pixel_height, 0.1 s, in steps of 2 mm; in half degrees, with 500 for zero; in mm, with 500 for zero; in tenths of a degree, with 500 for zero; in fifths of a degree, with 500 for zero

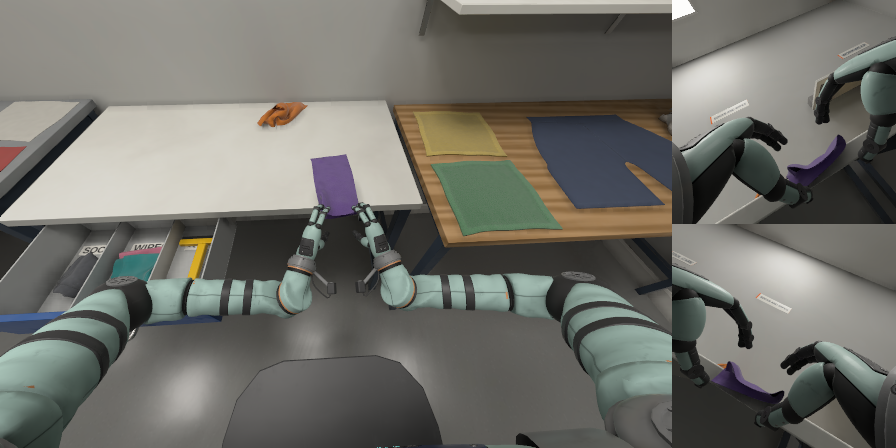R 57 476 338, -46 40 79, -3 -90 44, 62, tips 13 2 105, 18 76 105, 3 77 105. L -21 477 334, 36 40 84, 2 90 -44, 62, tips 13 -2 104, 18 -76 105, 3 -77 105. Base. Head -3 45. Camera 1310, 1 82 57, 100 -1 0

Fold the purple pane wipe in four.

R354221408511499501501t500500500i500500500m500501500 L326223408511502500501t500500500i500500500m500500500 B500500500
